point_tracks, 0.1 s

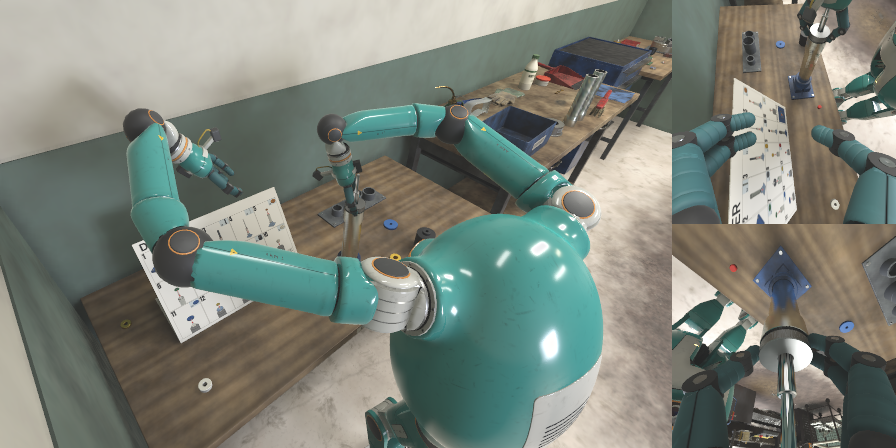R 50 -57 1010, 25 72 64, -2 -66 75, 49, tips 0 -33 145, 12 33 146, -12 34 146. L -247 -96 869, 51 37 78, 53 57 -62, 57, tips 0 37 136, 12 -37 137, -12 -37 137. Base. Camera 921, 5 -75 -66
0: (342.5, 167.7, 0.933)
1: (353.5, 210.6, 0.984)
2: (352.0, 195.3, 1.036)
3: (0.000, -0.033, 0.145)
4: (0.012, 0.033, 0.146)
5: (-0.012, 0.034, 0.146)
10: (192.5, 157.8, 0.776)
11: (238.8, 191.5, 0.845)
12: (227.4, 175.5, 0.894)
13: (0.000, 0.037, 0.136)
14: (0.012, -0.037, 0.137)
15: (-0.012, -0.037, 0.137)
base: (0.000, 0.000, 0.000)

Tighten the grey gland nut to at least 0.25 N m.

0: (343.4, 163.9, 0.945)
1: (348.9, 207.7, 0.991)
2: (356.5, 197.2, 1.028)
3: (0.000, -0.008, 0.137)
4: (0.012, 0.012, 0.141)
5: (-0.012, 0.013, 0.141)
10: (192.7, 157.7, 0.776)
11: (239.1, 191.5, 0.845)
12: (227.7, 175.4, 0.893)
